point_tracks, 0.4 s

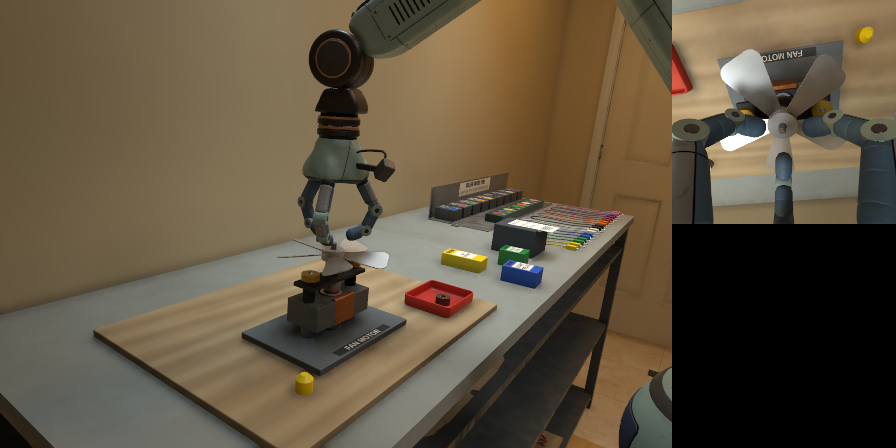R -5 23 725, -5 97 24, -97 1 -25, 40, tips 0 -28 133, 24 14 133, -24 13 132. Base. Camera 353, 7 -97 -24
0: (335.9, 157.2, 0.697)
1: (350.9, 238.4, 0.733)
2: (311.7, 239.1, 0.718)
3: (0.000, -0.028, 0.133)
4: (0.024, 0.014, 0.133)
5: (-0.024, 0.013, 0.132)
base: (0.000, 0.000, 0.000)

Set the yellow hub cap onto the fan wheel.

0: (336.8, 142.0, 0.692)
1: (351.9, 224.5, 0.728)
2: (312.4, 224.9, 0.713)
4: (0.024, 0.013, 0.133)
